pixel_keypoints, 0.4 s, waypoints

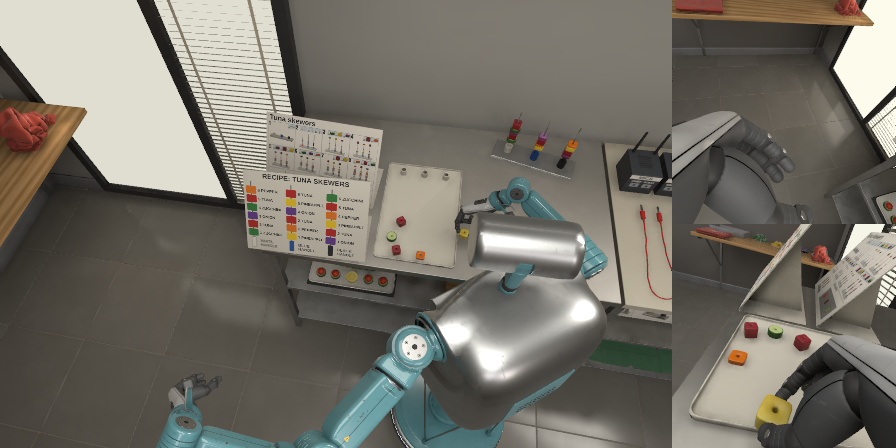R 431 25 1544, -15 82 55, -90 -35 28, 13, tips 15 27 124, 16 67 125, 6 44 64. L -300 365 1082, 45 -19 87, 87 -13 -48, 36, tips 15 -21 125, 21 -72 126, 4 -72 125. Base. Camera 1433, -6 -52 -85

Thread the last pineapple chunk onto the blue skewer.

R663433498649479502644474501t501510497i501490497m500501499 L333771500t500500500i500500500m501500500
